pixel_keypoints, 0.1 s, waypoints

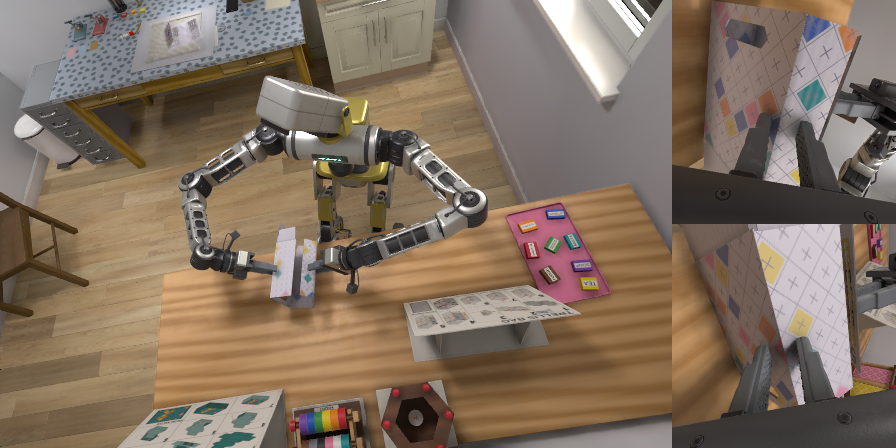R -203 144 1133, 87 23 43, 49 -36 -79, 24. L -63 136 1105, -74 27 62, -67 -33 -66, 24. Base. Camera 1178, -16 -43 -89

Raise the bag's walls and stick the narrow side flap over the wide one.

R406553482439568492444565501 L497550489466562501478567497 B500500500
